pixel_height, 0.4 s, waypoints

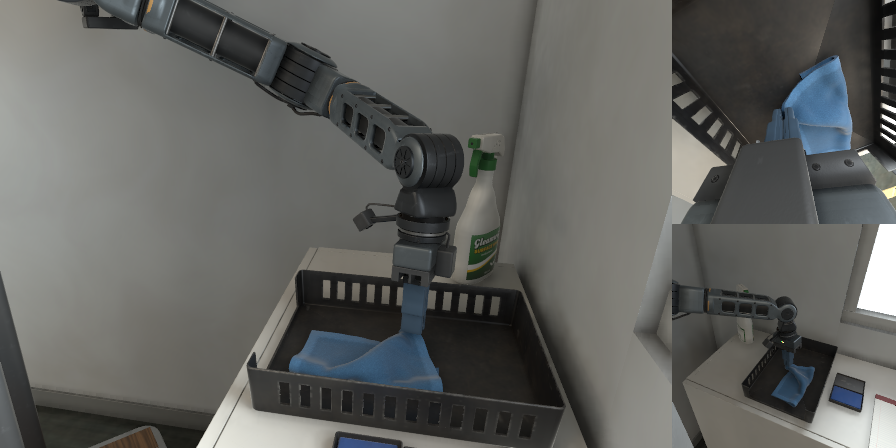R 114 362 568, -3 99 -11, -39 -11 -91, 4. Camera 410, 1 36 93, 100 -2 0

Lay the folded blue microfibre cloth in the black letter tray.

R432317081512524494502
